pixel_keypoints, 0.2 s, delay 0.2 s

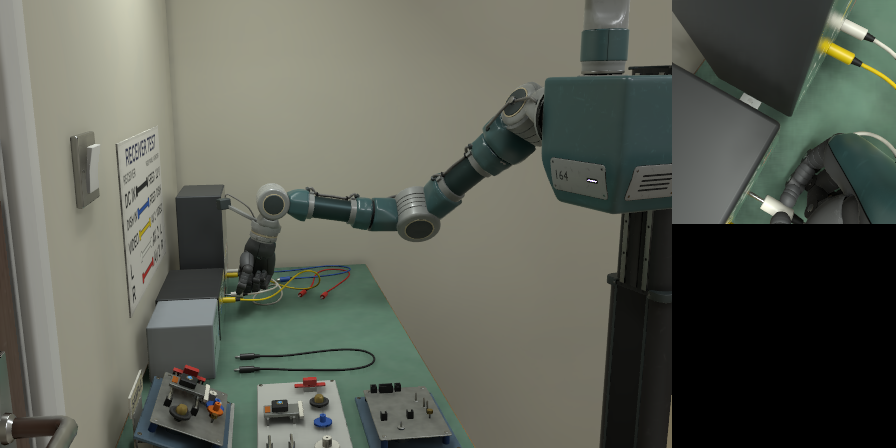R -208 161 1445, -20 88 -43, -17 41 90, 0, tips 19 36 106, 19 56 108, 7 45 63, -10 43 56, -22 42 51. Base. Camera 495, -1 -98 -21

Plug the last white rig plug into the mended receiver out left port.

R414535499400607497398612501t501512493i502489493m500499501r500499500l501499501 B500500500
